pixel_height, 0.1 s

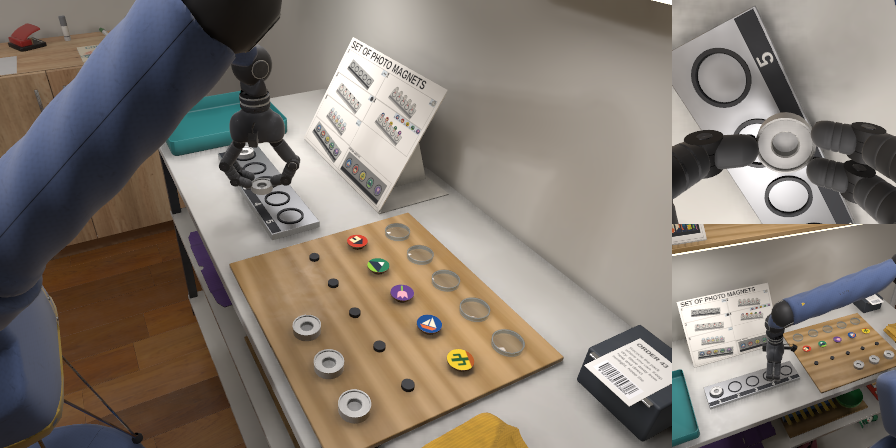R -159 599 1005, 0 100 0, -100 0 5, 36, tips 0 -30 159, 15 29 160, -15 28 160. Base. Camera 672, 0 57 82, 100 0 0

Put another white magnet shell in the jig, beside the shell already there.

R258172073501499500485t500504499i500497499m500497499 B500500500
